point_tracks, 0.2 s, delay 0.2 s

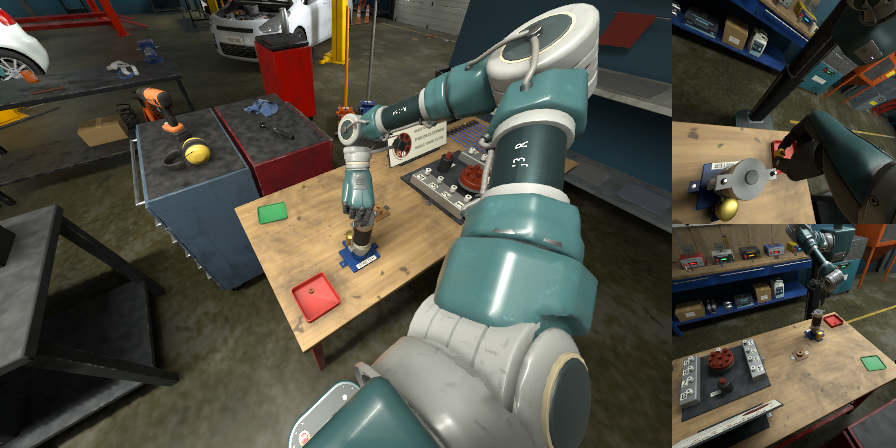R 70 -12 608, 0 64 76, 4 76 -64, 1, tips 15 36 124, 16 59 126, 7 44 63, -10 42 56, -22 42 51. Base. Head -38 50. Camera 1549, 0 -64 -77
0: (365.3, 184.1, 0.516)
1: (360.3, 215.5, 0.615)
2: (361.2, 221.3, 0.601)
3: (0.015, 0.036, 0.124)
4: (0.016, 0.059, 0.126)
5: (0.007, 0.044, 0.063)
6: (-0.010, 0.042, 0.056)
7: (-0.022, 0.042, 0.051)
base: (0.000, 0.000, 0.000)
head: (-0.664, 0.874)

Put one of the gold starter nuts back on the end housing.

0: (357.0, 178.5, 0.530)
1: (351.9, 210.9, 0.627)
2: (356.2, 215.4, 0.616)
3: (0.016, 0.047, 0.120)
4: (0.018, 0.047, 0.121)
6: (-0.011, 0.042, 0.056)
7: (-0.021, 0.041, 0.051)
head: (-0.661, 0.873)
